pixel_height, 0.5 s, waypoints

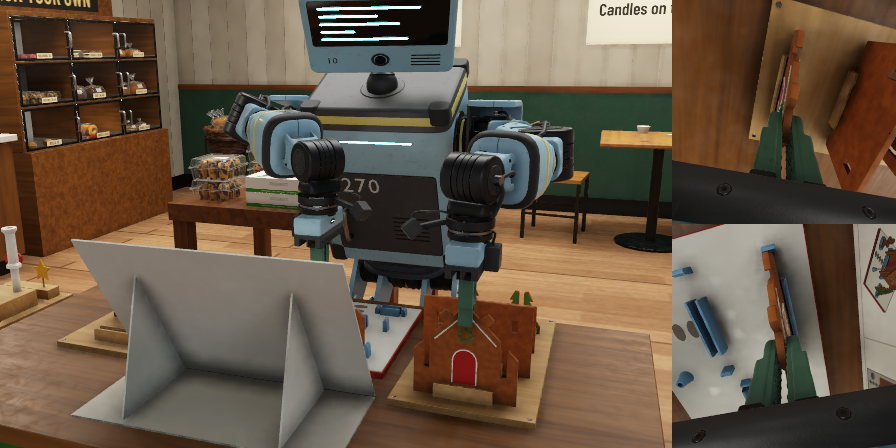R -32 381 1130, 0 100 0, -34 0 -94, 7. L 188 382 956, -1 100 -1, 36 1 93, 6. Base. Camera 515, 0 24 97, 100 1 0

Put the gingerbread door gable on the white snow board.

R319269151500500500517 L465304150500500500494 B500500500
